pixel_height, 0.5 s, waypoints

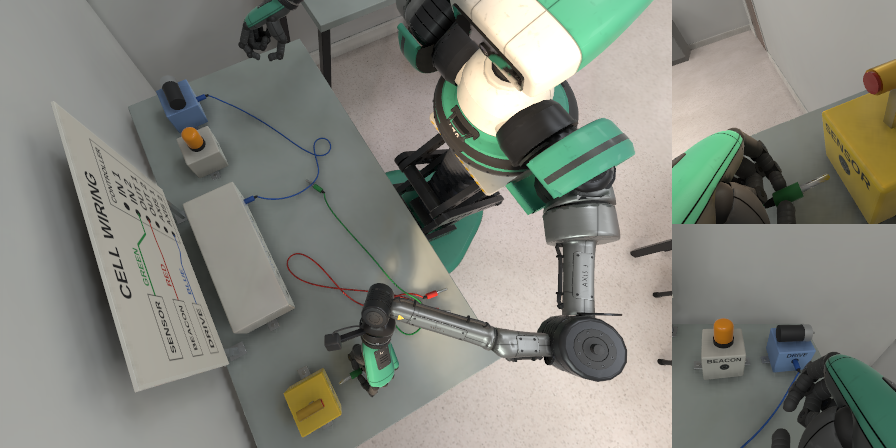R -171 605 611, -5 93 -37, -99 -1 11, 8, tips 17 31 107, 18 63 108, 6 43 74, -10 40 66, -21 39 60. L 44 782 -84, -34 92 -17, -46 -1 89, 2, tips 18 -34 106, 18 -58 108, 6 -44 66, -10 -42 58, -21 -41 52. Base. Camera 814, 0 95 32, 100 0 0

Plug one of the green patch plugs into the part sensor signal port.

R264060209500500500501t500501499i500500500m500500500r500500500l500500500 L354375033501500497498t500497499i500503498m500500500r500500500l500500500 B500500500
